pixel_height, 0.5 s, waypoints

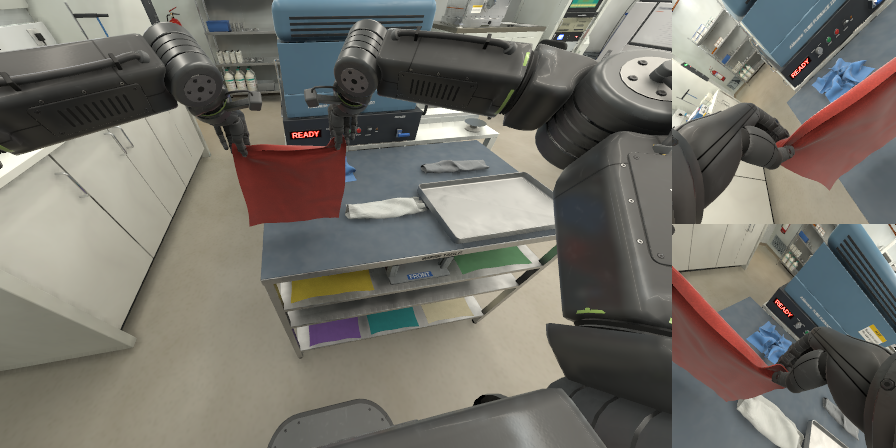R 3 242 488, -1 100 4, -22 -4 97, 0, tips 13 34 104, 17 46 105, 3 45 105, -11 40 102, -23 41 92. L -199 242 450, -1 100 4, 15 4 -99, 0, tips 13 -37 103, 18 -48 105, 3 -47 104, -10 -44 102, -23 -46 92. Base. Camera 504, 0 72 69, 100 0 0

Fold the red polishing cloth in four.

R337149262501499501501t500504498i500498499m500499499r500500500l500500500 L240161255501501500500t501494498i499504499m500501500r500499500l500500500 B500500500
